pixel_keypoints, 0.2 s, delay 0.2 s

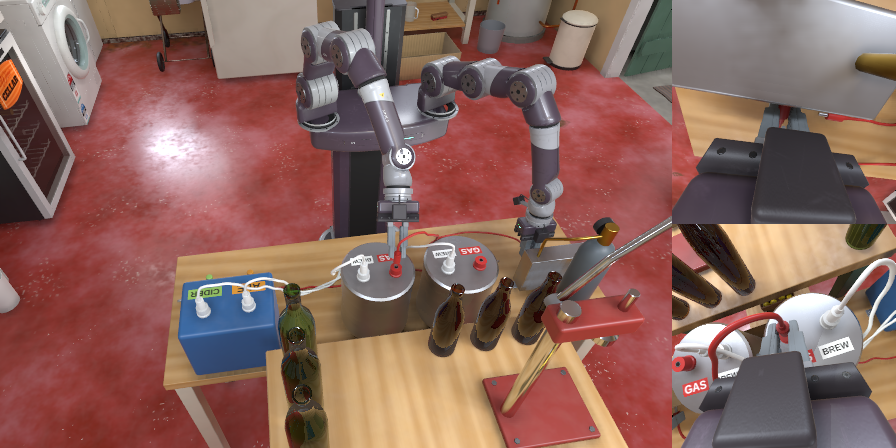R 144 68 1114, -1 100 2, -100 -1 3, 16. L 560 84 1379, 4 77 63, -99 12 -9, 17. Base. Camera 1860, -1 -69 -72

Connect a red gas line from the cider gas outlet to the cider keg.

R560471507563546507555546507 L701498494687547495694545494 B500500500
